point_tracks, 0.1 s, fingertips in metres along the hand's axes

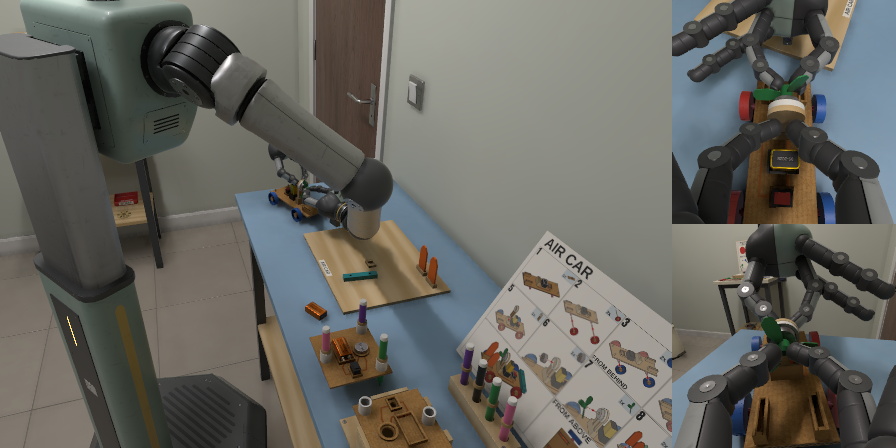R -72 -96 1426, -61 -41 68, 79 -29 53, 3, tips 0 -11 145, 23 100 131, 0 10 146, -23 103 129. L -109 -130 1463, 45 87 -18, -79 30 -53, 2, tips 0 11 145, 23 -103 129, 0 -9 147, -23 -103 129. Base. Camera 743, 2 -86 -52
0: (335.2, 205.9, 1.345)
1: (306.5, 190.7, 1.420)
2: (313.1, 188.6, 1.432)
3 thumb: (0.000, -0.011, 0.145)
4 index: (0.023, 0.100, 0.131)
5 middle: (0.000, 0.010, 0.146)
6 ring: (-0.023, 0.103, 0.129)
10: (280.4, 144.9, 1.485)
11: (294.9, 180.1, 1.457)
12: (301.1, 178.2, 1.469)
13 thumb: (0.000, 0.011, 0.145)
14 index: (0.023, -0.103, 0.129)
15 middle: (0.000, -0.009, 0.147)
16 ring: (-0.023, -0.103, 0.129)
base: (0.000, 0.000, 0.000)

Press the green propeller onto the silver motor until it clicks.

0: (332.5, 204.3, 1.352)
1: (304.0, 189.2, 1.426)
2: (310.6, 187.1, 1.439)
4 index: (0.023, 0.103, 0.129)
5 middle: (0.000, 0.010, 0.147)
10: (282.1, 146.0, 1.478)
11: (296.6, 181.4, 1.450)
12: (303.0, 179.5, 1.462)
